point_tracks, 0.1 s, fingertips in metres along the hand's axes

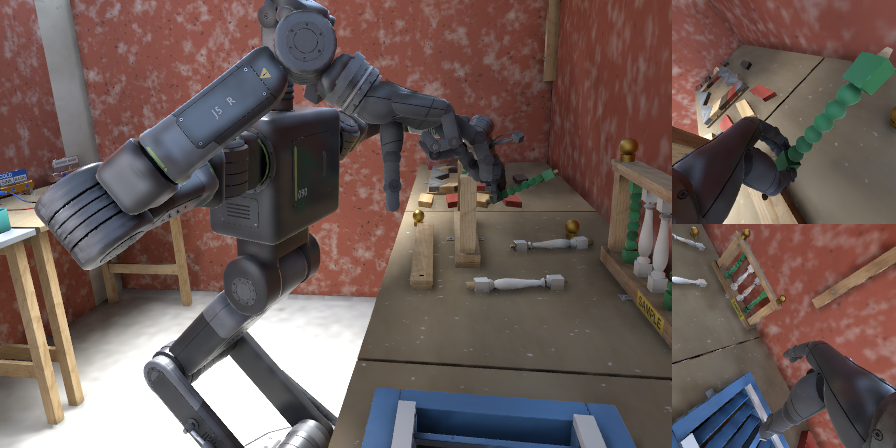R 122 -46 613, 32 95 5, 93 -33 16, 96, tips 15 -12 123, 23 106 124, 6 106 125, -10 40 66, -22 39 60. L 481 -86 1518, 11 98 17, -51 20 -83, 20, tips 16 -29 124, 23 -64 125, 6 -63 125, -10 -43 56, -22 -42 51. Base. Camera 1267, -6 -96 -27
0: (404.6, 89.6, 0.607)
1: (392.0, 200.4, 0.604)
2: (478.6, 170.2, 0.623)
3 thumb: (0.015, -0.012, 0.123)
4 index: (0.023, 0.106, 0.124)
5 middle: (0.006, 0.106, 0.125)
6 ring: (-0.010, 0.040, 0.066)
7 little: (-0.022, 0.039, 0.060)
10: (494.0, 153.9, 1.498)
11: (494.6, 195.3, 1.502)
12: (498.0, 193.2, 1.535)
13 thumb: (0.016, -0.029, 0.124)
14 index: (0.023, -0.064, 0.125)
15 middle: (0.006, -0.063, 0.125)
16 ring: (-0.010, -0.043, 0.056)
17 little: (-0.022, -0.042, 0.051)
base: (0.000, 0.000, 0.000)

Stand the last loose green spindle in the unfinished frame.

0: (404.3, 89.4, 0.607)
1: (391.6, 200.2, 0.604)
2: (478.2, 170.1, 0.623)
5 middle: (0.005, 0.106, 0.125)
6 ring: (-0.010, 0.041, 0.067)
7 little: (-0.021, 0.040, 0.061)
10: (471.4, 148.9, 1.512)
11: (481.2, 188.2, 1.504)
12: (483.9, 187.2, 1.524)
13 thumb: (0.018, -0.060, 0.112)
14 index: (0.021, -0.048, 0.120)
15 middle: (0.006, -0.048, 0.119)
16 ring: (-0.011, -0.044, 0.055)
